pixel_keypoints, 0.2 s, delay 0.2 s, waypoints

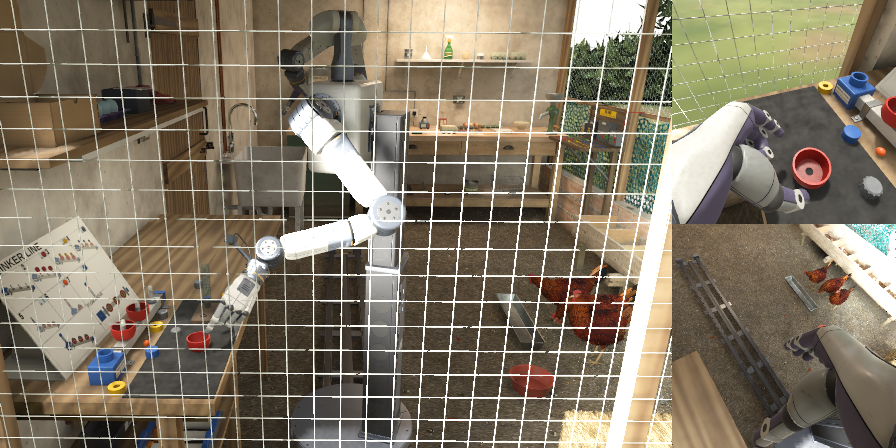R -142 -409 1982, -34 82 47, 81 1 58, 96, tips 15 -12 123, 21 106 124, 4 106 125, -13 107 122, -28 104 102. L -305 242 1329, -60 75 27, 5 -31 95, 47, tips 15 -4 124, 15 -90 126, 6 -43 74, -10 -40 66, -21 -39 60. Base. Camera 1571, 1 -95 -31

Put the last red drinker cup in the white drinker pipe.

R471290500448332500474338500 L391616511369656508362675514t500500500i500499500m500500499r500500500l499500500 B500500500
